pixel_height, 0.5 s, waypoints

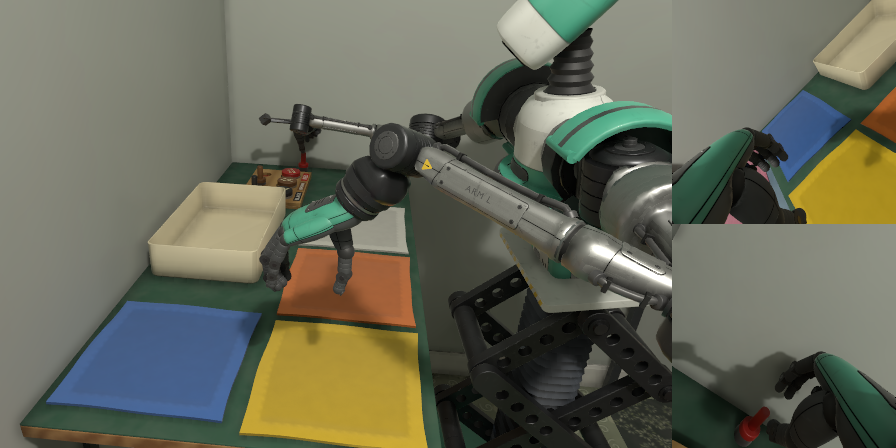R -79 462 1504, 4 88 47, 6 -47 88, 32, tips 15 23 124, 24 71 126, 7 70 125, -10 40 66, -22 39 59. L -17 361 572, -1 100 -1, 96 1 -27, 60, tips 15 -10 124, 21 -85 125, 4 -85 125, -12 -85 122, -27 -87 109. Base. Camera 557, 2 44 90, 100 -4 0

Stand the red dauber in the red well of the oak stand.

R301154054509500499499t500500500i500499500m500500500r500500500l501500500 L311278196500500500501t500501500i500500500m500500500r500500500 B500500500
